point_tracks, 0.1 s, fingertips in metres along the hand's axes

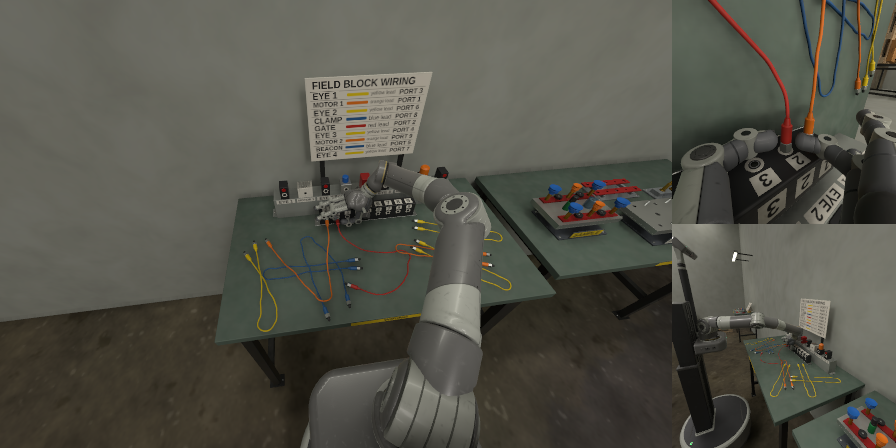R 9 -11 1075, -61 62 50, -78 -34 -53, 21, tips 0 -20 159, 30 101 173, 0 24 159, -30 102 173. Base. Head -8 47. Camera 816, 0 -68 -73
0: (356.1, 201.3, 1.015)
1: (341.0, 222.0, 1.086)
2: (333.4, 218.6, 1.064)
3 thumb: (0.000, -0.020, 0.159)
4 index: (0.030, 0.101, 0.173)
5 middle: (0.000, 0.024, 0.159)
6 ring: (-0.030, 0.102, 0.173)
base: (0.000, 0.000, 0.000)
head: (-0.138, 0.822)

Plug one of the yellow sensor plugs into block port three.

0: (356.2, 201.3, 1.015)
1: (341.3, 222.1, 1.087)
2: (333.2, 218.5, 1.064)
3 thumb: (0.000, -0.025, 0.158)
4 index: (0.030, 0.117, 0.163)
5 middle: (0.000, 0.022, 0.160)
6 ring: (-0.030, 0.117, 0.164)
